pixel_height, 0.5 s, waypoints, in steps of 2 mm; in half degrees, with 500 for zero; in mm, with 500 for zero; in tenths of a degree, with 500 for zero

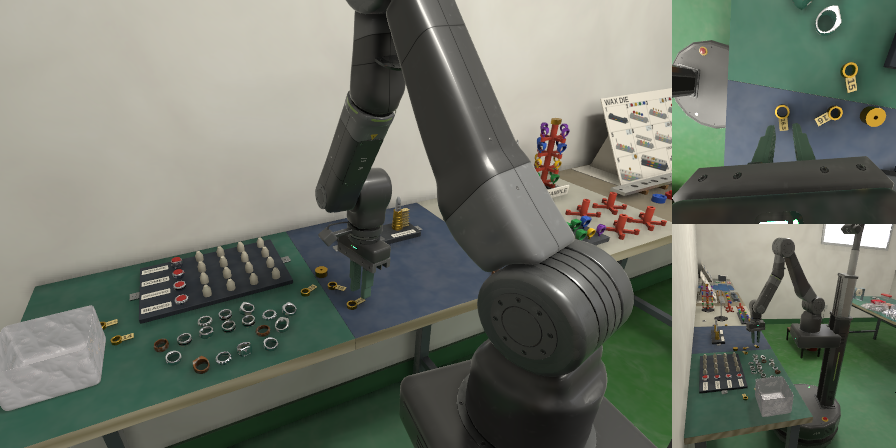R 35 522 697, -7 100 -5, -61 0 80, 24. Base. Camera 1358, -2 47 88, 100 3 0

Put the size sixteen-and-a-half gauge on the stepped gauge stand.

R360296407499500501500 B500500500
